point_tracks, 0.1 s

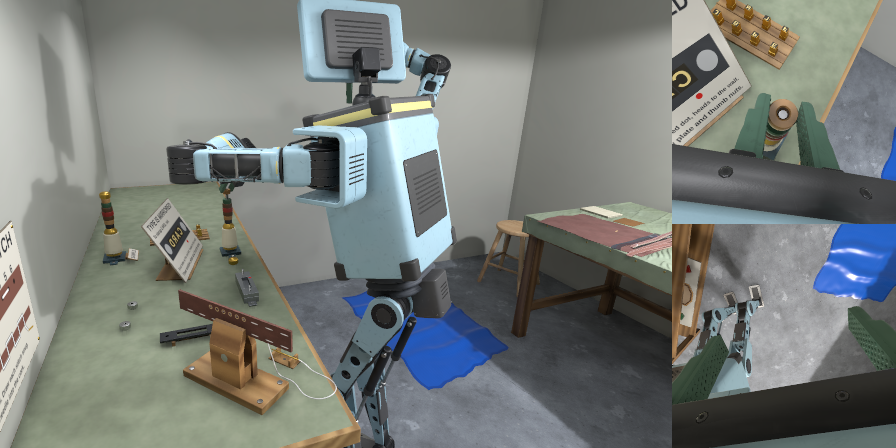R 83 -489 1668, -3 94 33, 54 -26 80, 110. L -385 -126 1491, -49 48 73, 75 -20 63, 25. Base. Camera 625, 2 -94 -33
0: (357.4, 66.5, 1.628)
1: (347.7, 99.4, 1.616)
2: (364.0, 98.4, 1.720)
10: (236.5, 167.8, 1.404)
11: (231.5, 186.4, 1.506)
12: (219.7, 188.3, 1.477)
base: (0.000, 0.000, 0.000)

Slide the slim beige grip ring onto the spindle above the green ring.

0: (357.4, 66.5, 1.628)
1: (347.7, 99.4, 1.616)
2: (364.0, 98.5, 1.720)
10: (236.6, 168.7, 1.405)
11: (229.9, 187.5, 1.503)
12: (221.5, 188.9, 1.482)
